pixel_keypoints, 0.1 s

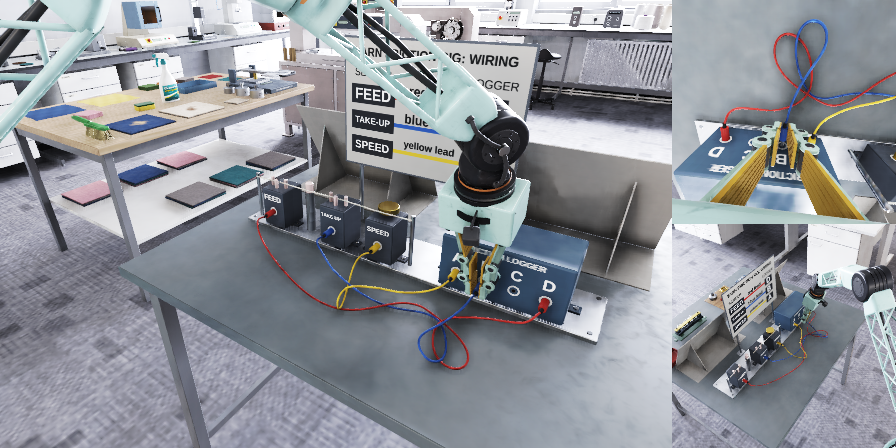R 272 115 828, 18 72 67, -81 -27 52, 13. Camera 582, -2 -87 -48

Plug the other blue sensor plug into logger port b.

R643521506647587510637582502
